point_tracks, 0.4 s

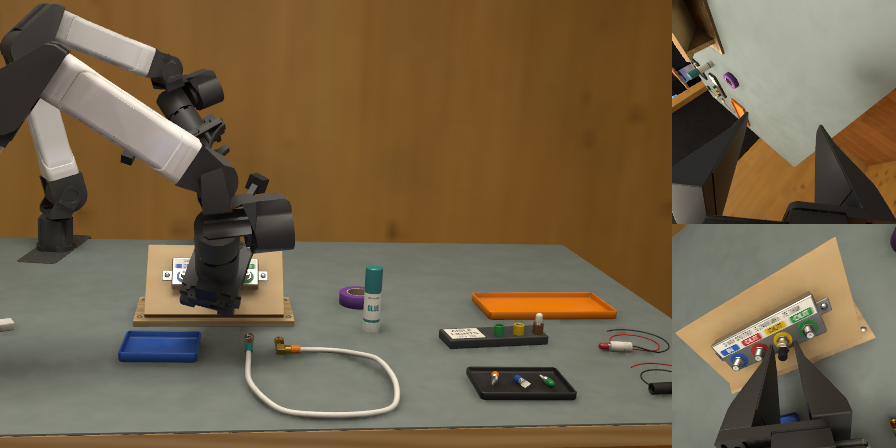R -158 69 1216, -12 53 84, 97 25 -2, 22. L -254 -72 1583, 55 80 -25, -5 33 94, 75. Camera 1255, 5 -97 -23
0: (226.1, 227.0, 1.115)
1: (210.6, 267.1, 1.216)
2: (239.1, 274.6, 1.215)
10: (167.1, 135.1, 1.613)
11: (201.4, 194.0, 1.628)
12: (196.2, 175.0, 1.538)

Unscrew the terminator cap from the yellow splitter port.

0: (226.5, 225.2, 1.116)
1: (213.7, 266.2, 1.217)
2: (236.7, 272.2, 1.217)
10: (167.1, 135.1, 1.614)
11: (201.4, 194.0, 1.628)
12: (196.2, 175.0, 1.538)
